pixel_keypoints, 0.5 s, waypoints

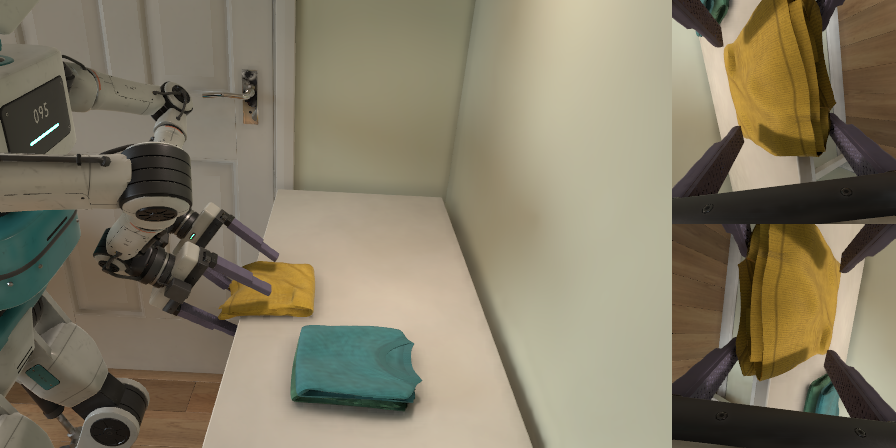R -168 161 1038, 79 46 41, 60 -70 -38, 108. L -166 105 1148, 79 60 17, -61 70 37, 108. Base. Camera 630, 5 -89 -45

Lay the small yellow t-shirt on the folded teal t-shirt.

R348579495390644491420592500 L366516496400591493427541501 B500500500
